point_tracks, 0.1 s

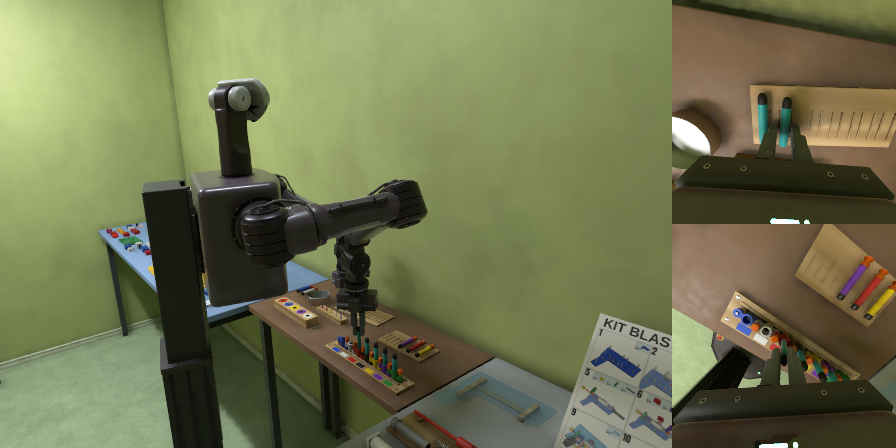R 65 305 1365, 6 97 25, 97 1 -26, 9. L 43 289 1704, 5 97 26, 64 17 -75, 18. Base. Camera 741, -5 -97 -26
0: (355.8, 290.6, 1.335)
1: (352.8, 329.2, 1.369)
2: (362.9, 329.9, 1.361)
10: (345.6, 272.4, 1.673)
11: (350.6, 305.6, 1.690)
12: (343.6, 302.4, 1.718)
base: (0.000, 0.000, 0.000)

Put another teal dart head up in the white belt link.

0: (355.9, 291.9, 1.335)
1: (352.9, 330.6, 1.369)
2: (362.9, 331.2, 1.361)
10: (345.6, 272.5, 1.673)
11: (350.6, 305.6, 1.690)
12: (343.6, 302.5, 1.719)
